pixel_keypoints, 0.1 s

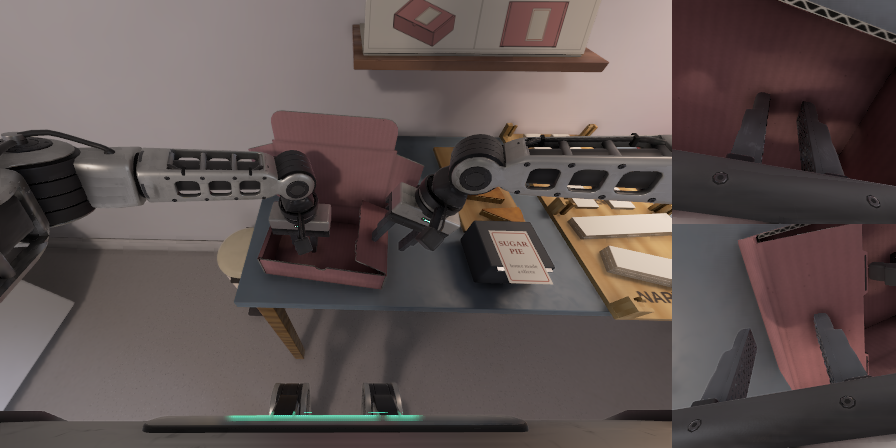R 106 30 487, -36 51 78, -92 -33 -21, 50. L -66 49 559, 0 60 80, -100 -5 4, 24. Base. Head 0 53. Camera 490, 0 -60 -80

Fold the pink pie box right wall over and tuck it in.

R571472536561534526526520542 L464488522459536518480538518 B500500500
